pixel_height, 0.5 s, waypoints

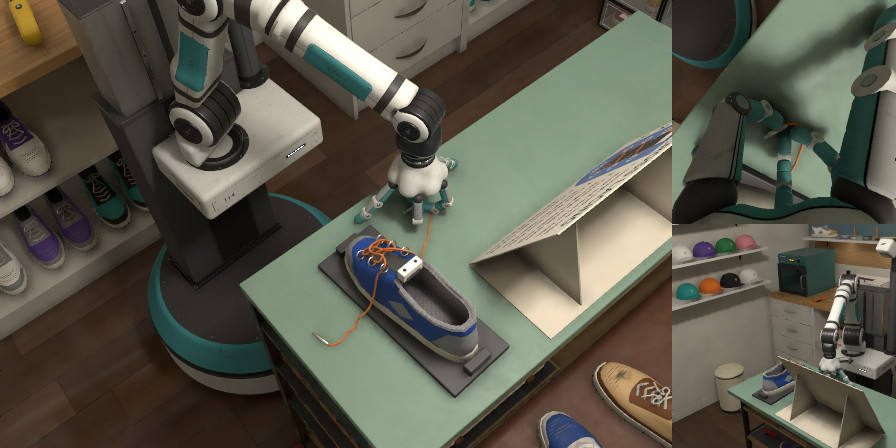R 62 1114 823, 0 100 1, 54 0 -84, 15, tips 0 -15 132, 113 -37 129, 9 13 132, -9 13 133, -109 -35 133. Base. Camera 1114, -7 81 58, 100 8 0

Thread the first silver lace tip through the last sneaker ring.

R416206000500500500485t500509500i500500501m495493500r505493500l496499496 B500500500
